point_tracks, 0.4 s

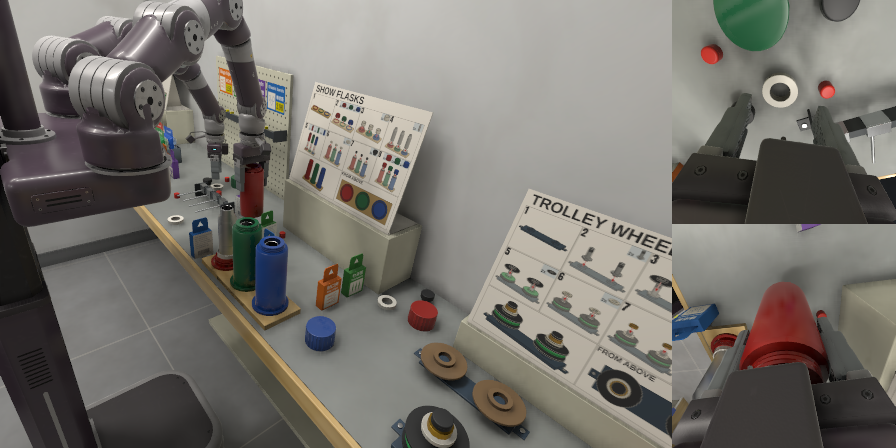R -250 -120 1091, -11 88 46, 69 -27 67, 69. L -463 -199 1423, -11 88 45, 18 47 -87, 68. Base. Camera 598, 10 -88 -46
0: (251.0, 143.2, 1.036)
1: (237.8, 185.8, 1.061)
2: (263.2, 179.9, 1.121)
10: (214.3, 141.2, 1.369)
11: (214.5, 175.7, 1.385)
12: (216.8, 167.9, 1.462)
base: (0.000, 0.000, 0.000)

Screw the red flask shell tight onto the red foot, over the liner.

0: (241.4, 120.3, 0.937)
1: (231.2, 168.3, 0.962)
2: (251.7, 162.3, 1.021)
10: (214.3, 141.1, 1.369)
11: (214.5, 175.7, 1.385)
12: (216.9, 167.8, 1.462)
